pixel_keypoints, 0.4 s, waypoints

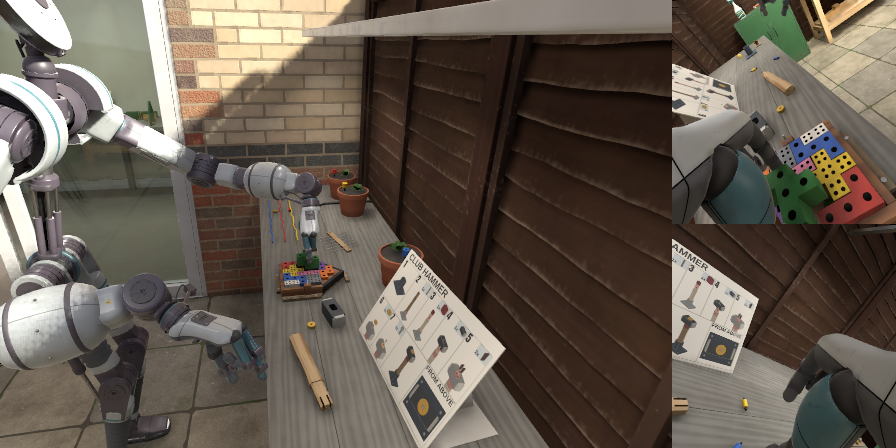R -184 306 808, 41 89 20, 84 -28 -46, 36, tips 22 19 153, 22 96 155, 8 54 93. L -102 107 1452, -1 91 41, -19 -41 89, 47, tips 21 -13 153, 21 -105 154, 9 -56 79. Base. Camera 1571, 2 -91 -42

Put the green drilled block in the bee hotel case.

R382648500399724502420720499t500500500m500500500 L471499503470538498473548507t501487499i501512500m500500500 B500500500
